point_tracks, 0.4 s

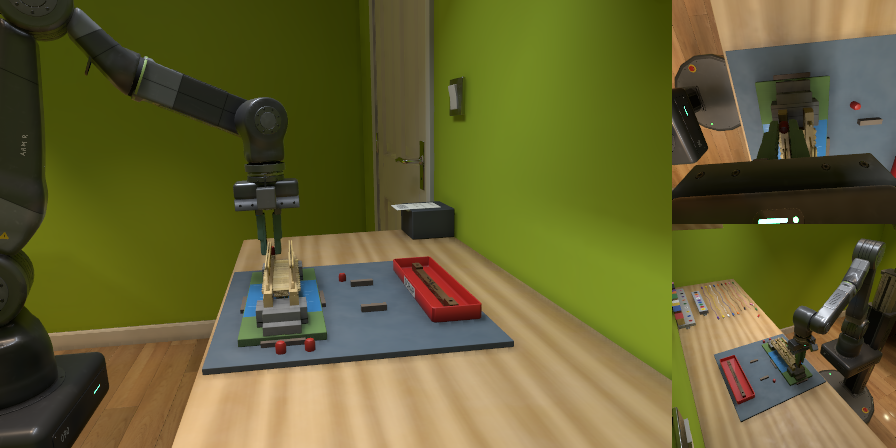R -117 42 872, 5 98 20, 99 -7 9, 13. Base. Camera 1148, -4 -98 -21
0: (265.1, 180.1, 0.848)
1: (260.8, 247.0, 0.871)
2: (279.3, 245.7, 0.874)
base: (0.000, 0.000, 0.000)

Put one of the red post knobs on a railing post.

0: (264.9, 184.1, 0.849)
1: (264.3, 250.6, 0.873)
2: (275.5, 249.8, 0.875)
